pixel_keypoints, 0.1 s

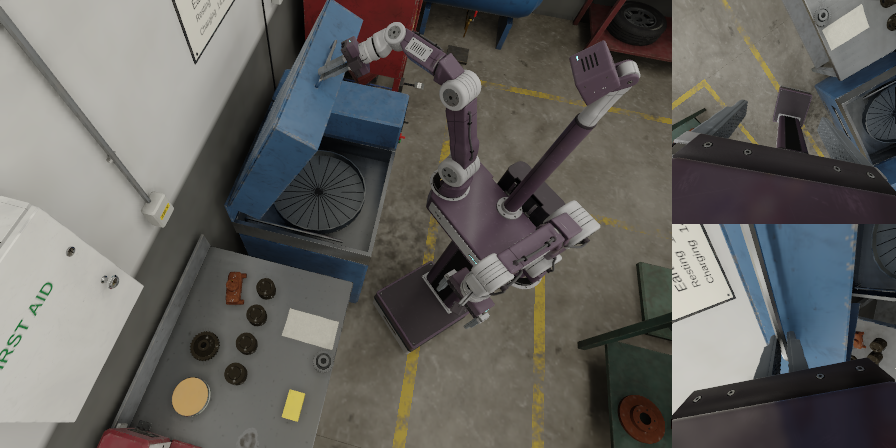R -41 -498 1274, -87 25 43, 49 51 70, 12. L 329 225 1064, -3 45 89, -51 -77 38, 110. Camera 2526, 3 -46 -89

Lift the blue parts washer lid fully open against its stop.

R506239484471252484473259478 L631600501602589501631649500
